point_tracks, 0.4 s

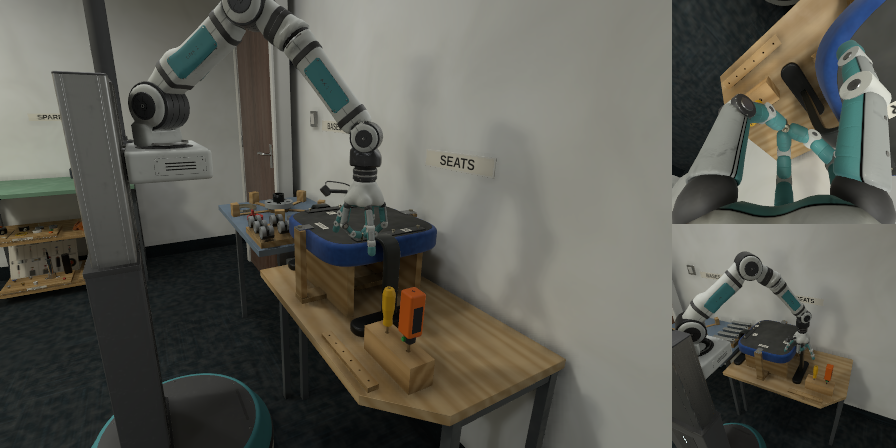R 68 34 946, -2 95 31, 89 -13 44, 6, tips 0 -10 132, 89 -29 145, 7 10 132, -6 9 132, -91 -29 145. Base. Camera 608, 1 -96 -30
0: (363.2, 190.7, 0.908)
1: (356.8, 236.9, 0.940)
2: (365.5, 235.4, 0.952)
3: (0.000, -0.010, 0.132)
4: (0.089, -0.029, 0.145)
5: (0.007, 0.010, 0.132)
6: (-0.006, 0.009, 0.132)
7: (-0.091, -0.029, 0.145)
base: (0.000, 0.000, 0.000)

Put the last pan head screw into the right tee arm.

0: (360.5, 186.7, 1.001)
1: (355.7, 228.7, 1.035)
2: (361.7, 227.7, 1.044)
3: (0.000, -0.006, 0.129)
4: (0.089, -0.029, 0.146)
5: (0.004, 0.005, 0.129)
6: (-0.003, 0.005, 0.129)
